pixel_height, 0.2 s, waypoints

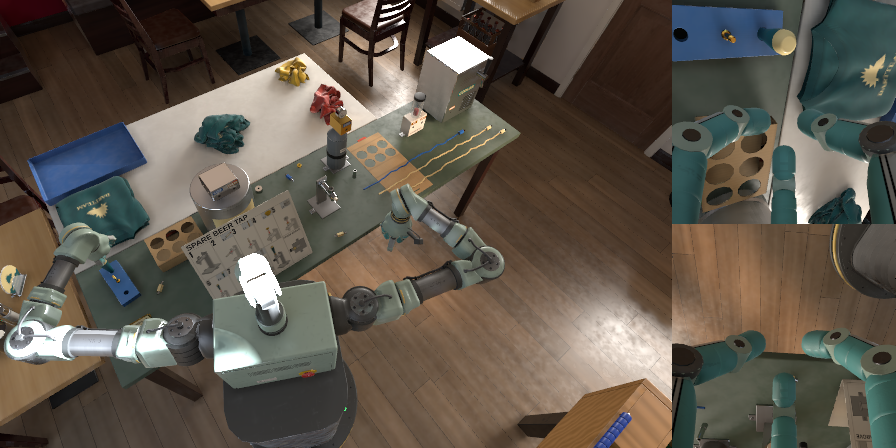R 225 1119 643, 0 100 0, -98 0 -18, 31, tips 0 -24 147, 20 12 147, -20 12 146. L -756 1149 608, -29 89 34, -91 -36 18, 24, tips 0 20 146, 18 -10 147, -17 -10 146. Base. Camera 1385, 2 85 53, 100 -3 0

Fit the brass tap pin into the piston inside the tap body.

R391240266500500500499t500501500i500500500m499500500 L104260174490463474501t500500500i500500500m499500500 B500500500
